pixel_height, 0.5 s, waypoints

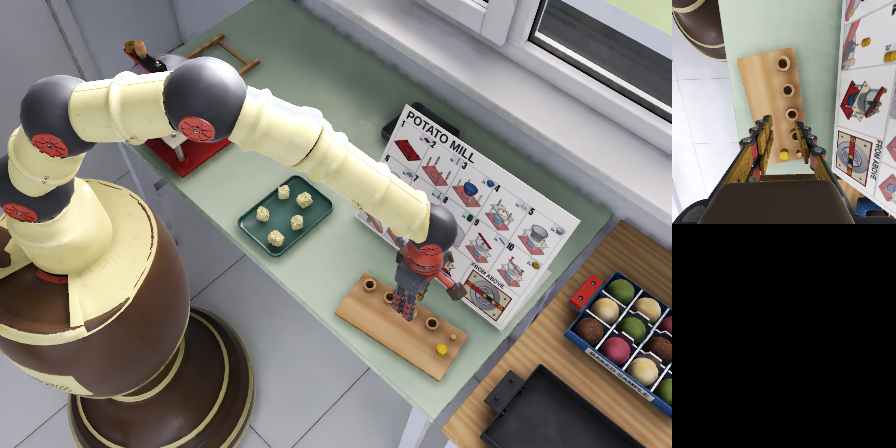R 151 1150 540, -2 100 1, 69 1 73, 36. Base. Camera 1254, 0 85 53, 100 0 0

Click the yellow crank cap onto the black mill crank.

R447337076499500499500 B500500500
